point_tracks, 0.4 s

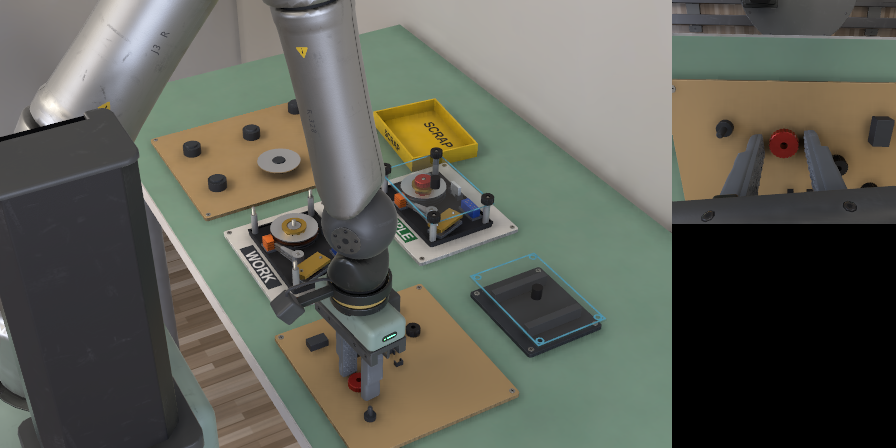R 27 175 1160, 1 80 60, -55 -50 67, 35. Base. Camera 1657, -2 -80 -60
0: (358.3, 296.7, 1.087)
1: (371.8, 390.1, 1.141)
2: (344.9, 361.5, 1.178)
base: (0.000, 0.000, 0.000)

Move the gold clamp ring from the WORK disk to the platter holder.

0: (357.1, 283.1, 1.079)
1: (370.9, 377.8, 1.133)
2: (343.4, 349.5, 1.170)
